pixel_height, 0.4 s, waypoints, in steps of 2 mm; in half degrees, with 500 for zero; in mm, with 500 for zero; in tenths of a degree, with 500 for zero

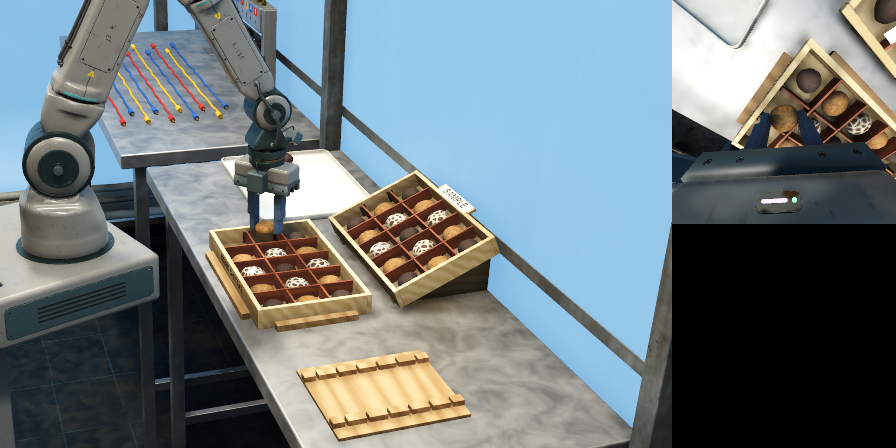R -94 793 1753, 1 100 0, 90 0 -44, 39. Base. Camera 1706, 2 41 91, 100 -4 0

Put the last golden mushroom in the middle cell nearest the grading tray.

R265226453500500500498 B500500500
